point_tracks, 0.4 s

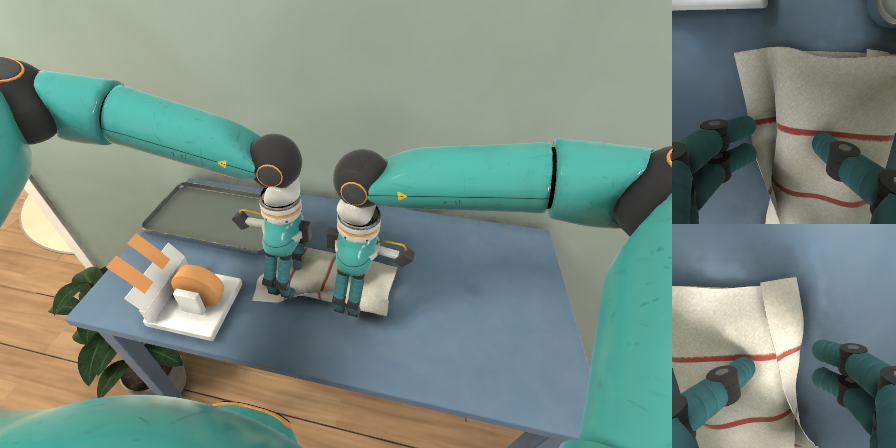R 30 115 601, -1 73 68, -29 65 -70, 42, tips 0 -30 145, 12 29 147, -12 29 146. L -80 91 626, 1 74 67, 29 -65 71, 41, tips 0 30 146, 12 -29 146, -12 -28 147. Base. Camera 539, 0 -72 -69
0: (356.4, 241.4, 0.519)
1: (357.3, 276.8, 0.623)
2: (347.9, 305.4, 0.580)
3: (0.000, -0.030, 0.145)
4: (0.012, 0.029, 0.147)
5: (-0.012, 0.029, 0.146)
10: (282.9, 224.4, 0.545)
11: (296.3, 261.8, 0.647)
12: (283.1, 287.9, 0.604)
13: (0.000, 0.030, 0.146)
14: (0.012, -0.029, 0.146)
15: (-0.012, -0.028, 0.147)
base: (0.000, 0.000, 0.000)

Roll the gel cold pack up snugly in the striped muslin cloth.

0: (356.0, 243.4, 0.519)
1: (356.9, 279.5, 0.622)
2: (347.7, 307.3, 0.579)
3: (0.000, -0.029, 0.145)
10: (282.4, 225.6, 0.546)
11: (295.5, 263.6, 0.647)
12: (282.6, 288.9, 0.604)
13: (0.000, 0.029, 0.145)
